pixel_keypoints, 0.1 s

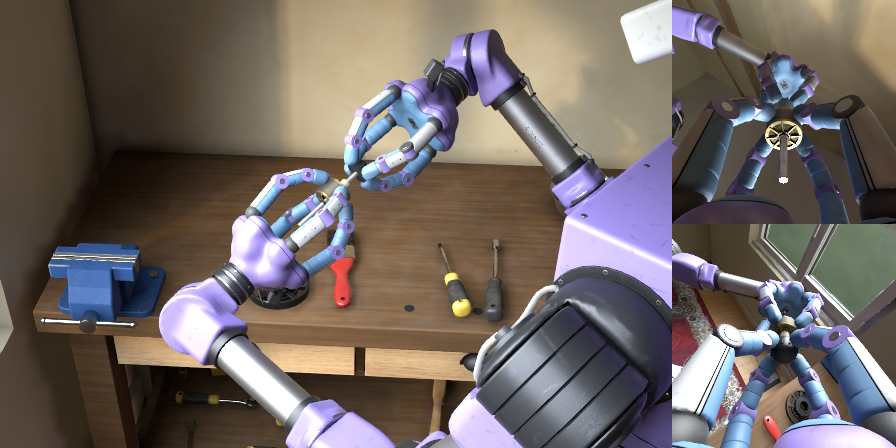R 41 -84 1377, -69 66 -29, -51 -16 85, 26, tips 0 -22 178, 23 0 179, 0 23 178, -22 0 178. L -7 -41 1359, 71 -65 28, -38 -1 92, 37, tips 0 28 177, 29 1 177, 0 -28 177, -28 1 177. Camera 1066, 0 -81 -58

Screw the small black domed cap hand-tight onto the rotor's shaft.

R579342501529412503523419497t500521488i468497479m501470480r531501480 L436535498486450492503463508t502478487i469504482m504527485r519500491
